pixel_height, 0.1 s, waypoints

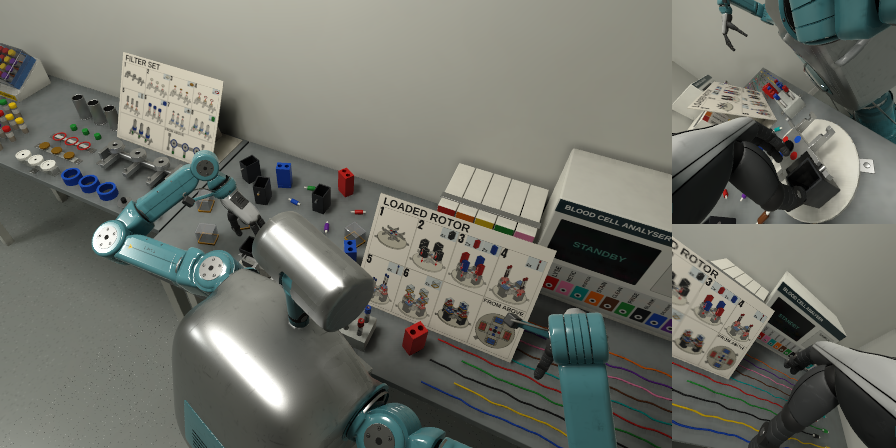R 389 782 413, 0 100 0, 70 0 71, 96, tips 15 -12 123, 21 106 124, 4 106 125. L -231 968 843, 1 100 0, -89 1 45, 47, tips 15 -16 124, 21 -78 125, 4 -78 125. Base. Camera 1092, 0 74 68, 100 0 0

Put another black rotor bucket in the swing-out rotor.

R555349310 L248235123501499501501t500500500i500500500m500500500 B470556467
